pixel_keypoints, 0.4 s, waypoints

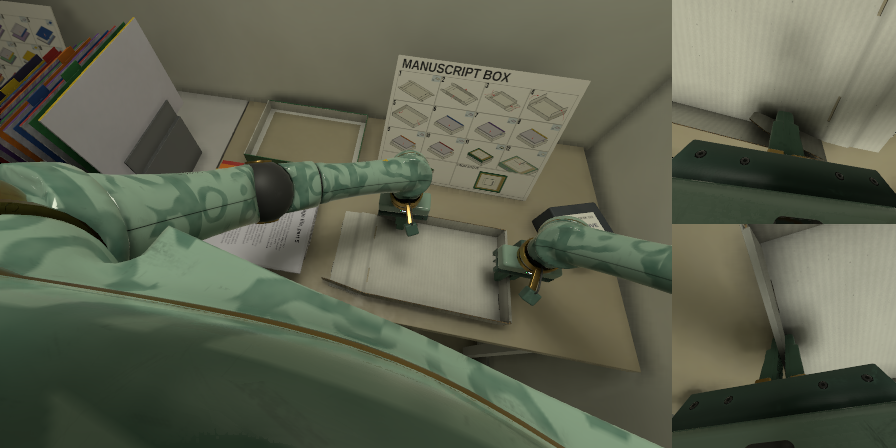R 393 124 674, 1 45 89, -98 -19 11, 6. L 167 1 736, 11 48 87, -97 -13 20, 0. Base. Camera 1477, 0 -45 -89

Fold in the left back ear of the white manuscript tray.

R694551500667578500659576499 L568459494557496496568498494 B500500500
